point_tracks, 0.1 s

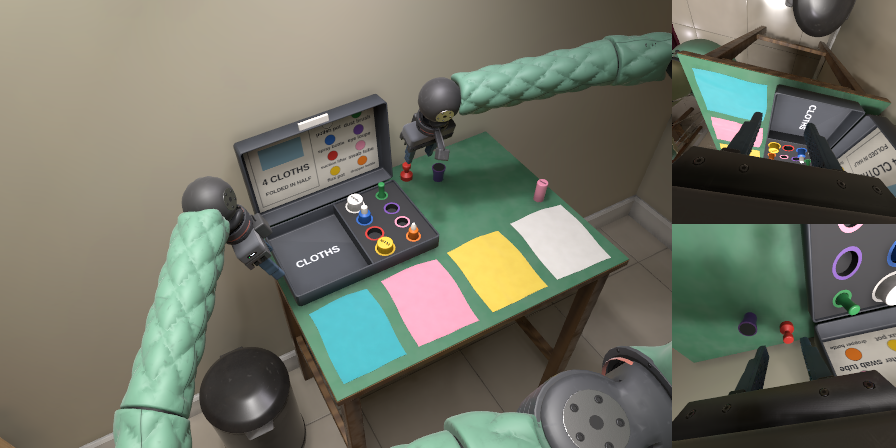R 197 -166 1279, -6 41 91, -91 36 -22, 45. L -126 71 1046, 40 51 76, -41 -65 64, 59. Camera 959, -9 -67 -73
0: (429.2, 124.0, 1.169)
1: (429.8, 148.8, 1.286)
2: (406.0, 157.7, 1.271)
10: (237.2, 228.7, 0.954)
11: (263.7, 245.9, 1.071)
12: (277.3, 274.0, 1.020)

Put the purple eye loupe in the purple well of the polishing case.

0: (444.7, 118.8, 1.182)
1: (445.0, 143.5, 1.299)
2: (419.8, 153.0, 1.284)
10: (237.3, 228.8, 0.954)
11: (263.8, 246.0, 1.071)
12: (277.3, 274.1, 1.020)
